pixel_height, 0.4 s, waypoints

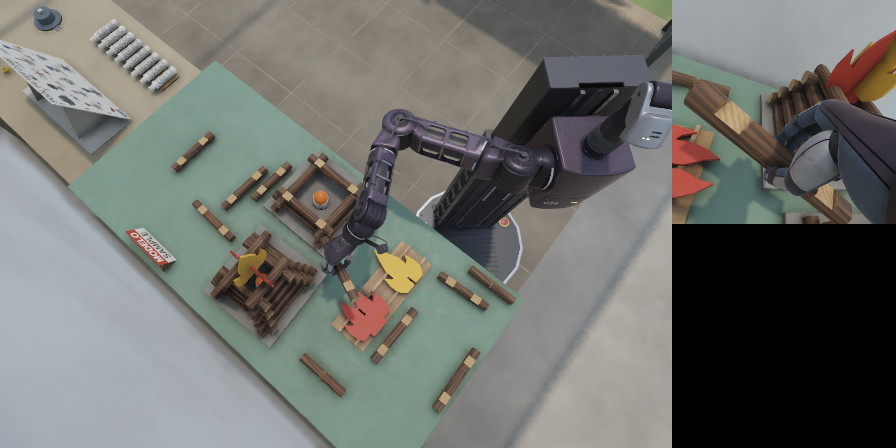R 12 1069 229, 4 97 -26, -90 -7 -43, 21, tips 13 24 104, 20 57 105, 5 57 105, -8 34 48, -18 35 43. Base. Camera 1225, 0 95 31, 100 0 0

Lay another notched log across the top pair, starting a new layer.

R318216164523553494486t502521492i499489497m500489496r500500501l500500500 B500500500
